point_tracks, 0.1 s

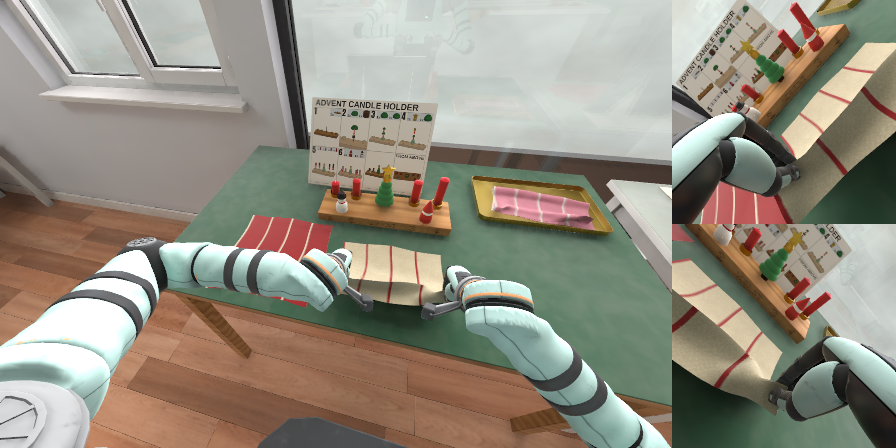R 232 149 524, 5 63 77, 23 -76 60, 0, tips 13 37 102, 14 48 105, 3 47 104. L 18 120 563, 6 63 78, -23 77 -60, 0, tips 13 -36 103, 16 -48 105, 4 -46 104. Base. Head 15 38. Camera 586, -4 -69 -72
0: (465.4, 265.1, 0.431)
1: (445.4, 298.1, 0.518)
2: (445.1, 289.2, 0.530)
3: (0.013, 0.037, 0.102)
4: (0.014, 0.048, 0.105)
5: (0.003, 0.047, 0.104)
10: (340.4, 247.0, 0.470)
11: (341.9, 280.1, 0.557)
12: (343.8, 272.2, 0.569)
13: (0.013, -0.036, 0.103)
14: (0.016, -0.048, 0.105)
15: (0.004, -0.046, 0.104)
base: (0.000, 0.000, 0.000)
head: (0.263, 0.662)

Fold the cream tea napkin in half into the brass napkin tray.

0: (471.5, 256.0, 0.412)
1: (449.7, 288.9, 0.503)
2: (449.4, 279.7, 0.515)
3: (0.015, 0.057, 0.092)
4: (0.016, 0.032, 0.098)
5: (0.004, 0.042, 0.101)
10: (341.4, 237.4, 0.453)
11: (343.1, 271.0, 0.544)
12: (345.0, 262.9, 0.556)
13: (0.016, -0.057, 0.092)
14: (0.016, -0.031, 0.098)
15: (0.004, -0.040, 0.101)
head: (0.265, 0.662)
